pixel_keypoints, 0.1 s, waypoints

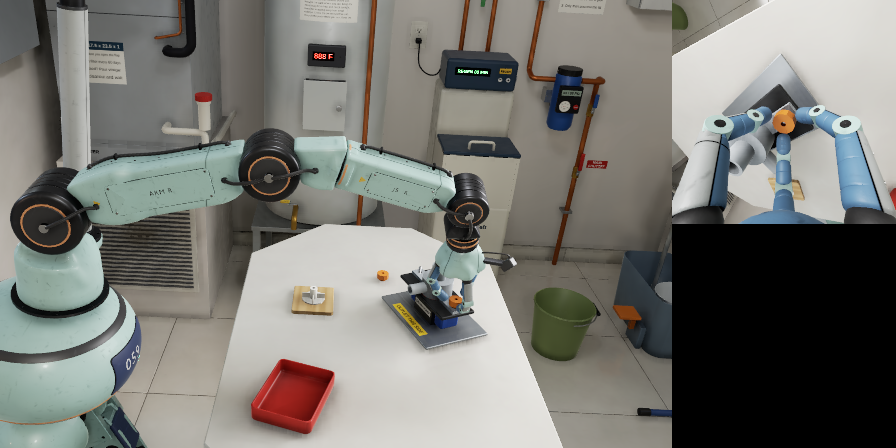R 243 148 1299, 5 76 65, -74 47 -48, 33, tips 0 -25 147, 21 12 146, -21 12 147. Base. Camera 807, 5 -89 -45

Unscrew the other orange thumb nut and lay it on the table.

R623544501630607493607612509t500502500i500500500m501499500 B501500500
